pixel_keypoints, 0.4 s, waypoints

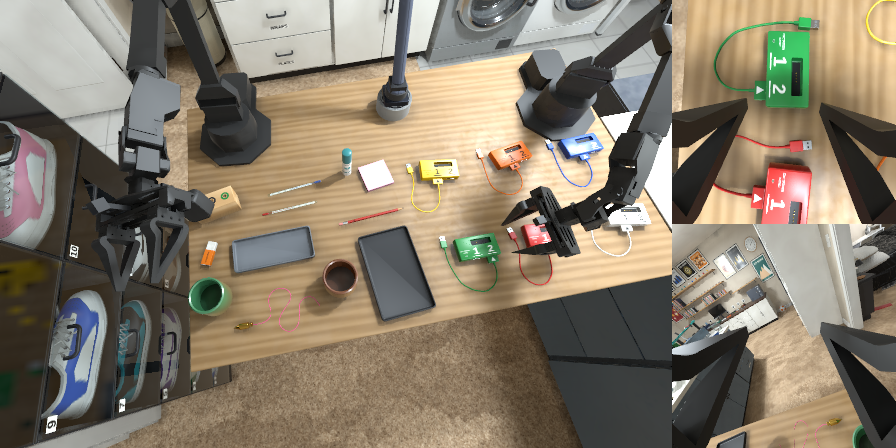R -253 70 398, 14 96 -26, -89 23 38, 66. L 405 30 708, -49 40 77, -15 -91 38, 66. Camera 748, -3 -37 -93

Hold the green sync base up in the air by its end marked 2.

R306451501 L712497583655502566666550572
